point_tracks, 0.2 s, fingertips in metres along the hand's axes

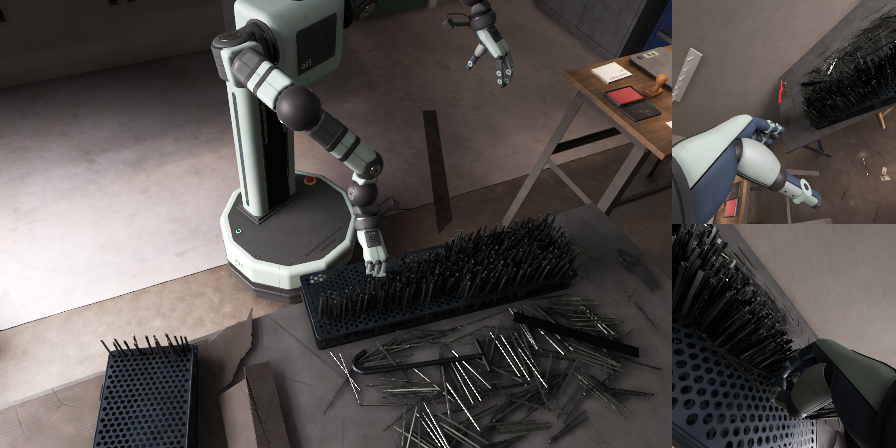R 97 118 1285, -2 77 64, 26 62 -74, 0, tips 14 32 91, 16 44 92, 5 36 58, -8 35 51. L 374 -372 1322, -4 65 76, -73 -54 42, 81, tips 13 10 103, 18 -89 104, 3 -89 105, -11 -90 102. Base. Camera 1161, 4 -65 -76
0: (378.7, 234.5, 1.208)
1: (373.8, 268.9, 1.293)
2: (376.4, 274.6, 1.278)
3 thumb: (0.014, 0.032, 0.091)
4 index: (0.016, 0.044, 0.092)
5 middle: (0.005, 0.036, 0.058)
6 ring: (-0.008, 0.035, 0.051)
10: (498.1, 29.4, 1.230)
11: (468.0, 65.5, 1.343)
12: (502.2, 82.5, 1.301)
13 thumb: (0.013, 0.010, 0.103)
14 index: (0.018, -0.089, 0.104)
15 middle: (0.003, -0.089, 0.105)
16 ring: (-0.011, -0.090, 0.102)
base: (0.000, 0.000, 0.000)

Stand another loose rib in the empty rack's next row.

0: (387.9, 230.5, 1.204)
1: (377.6, 268.0, 1.280)
2: (381.2, 273.3, 1.265)
3 thumb: (0.015, 0.035, 0.089)
4 index: (0.016, 0.042, 0.091)
